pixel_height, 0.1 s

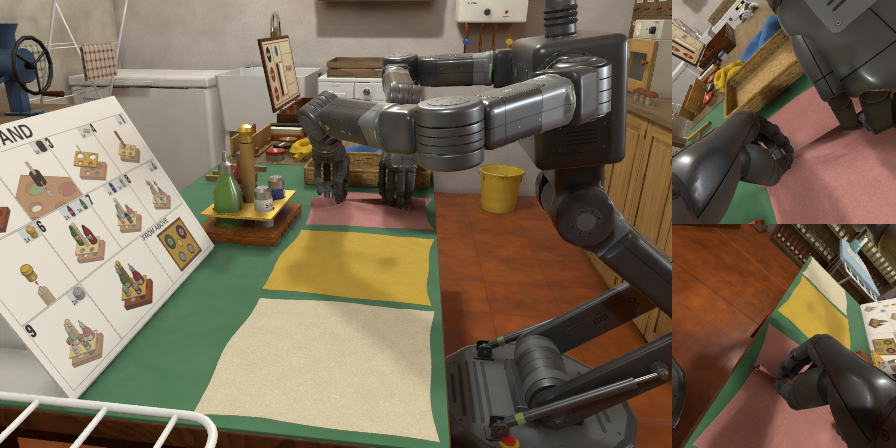R 145 363 1076, 0 100 0, -15 0 -99, 0, tips 16 44 122, 20 57 125, 5 57 124, -12 54 122, -27 55 109. L 5 364 1101, 0 100 0, -15 0 -99, 0, tips 15 -45 121, 22 -57 124, 4 -55 123, -12 -54 122, -28 -56 109. Base. Camera 385, 0 36 93, 100 0 0

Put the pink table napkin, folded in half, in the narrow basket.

R405193038500500500501t503521490i500487495m500495498r500500500l500500500 L338190037500500500500t503481490i498512495m500502499r500499500l500499500
